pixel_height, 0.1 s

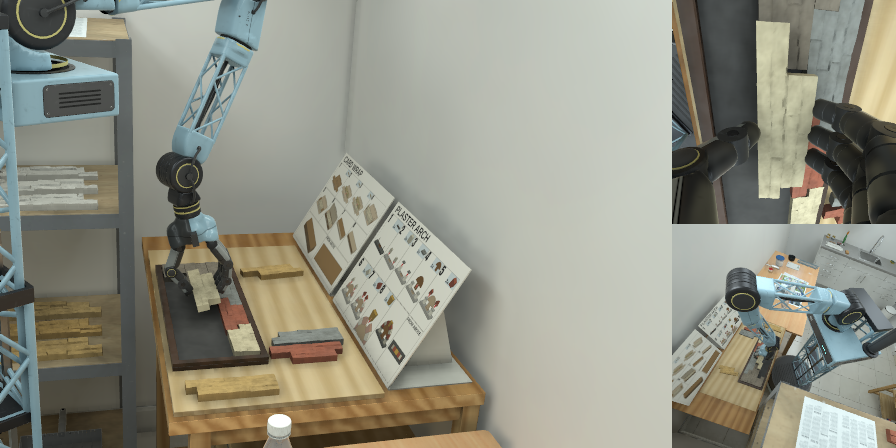R -253 788 1699, 20 98 5, 94 -21 27, 49, tips 0 -37 175, 30 35 178, 0 35 178, -30 35 178. Camera 870, 3 34 94, 100 -8 0

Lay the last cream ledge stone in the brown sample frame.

R202283079500500500485t500518495i500489498m500490498r500489498
